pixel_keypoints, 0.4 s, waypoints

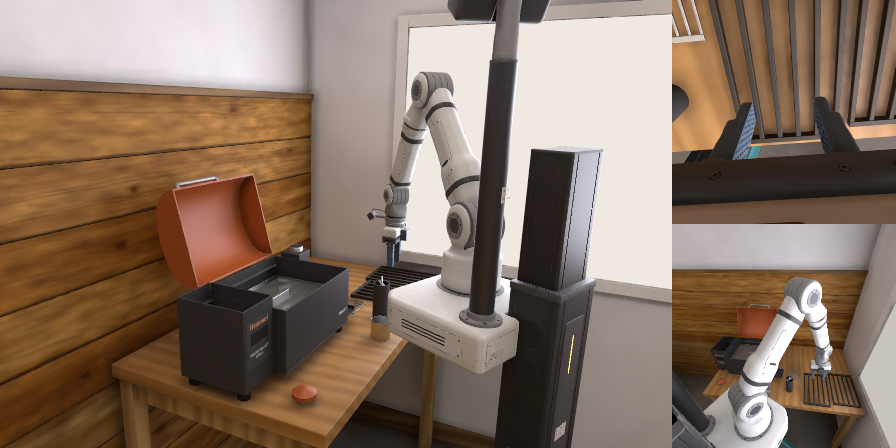R 192 122 1660, -2 97 24, 44 -21 88, 53. Base. Camera 631, 2 -97 -23

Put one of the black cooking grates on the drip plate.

R556549516550604516559595516 B500500500
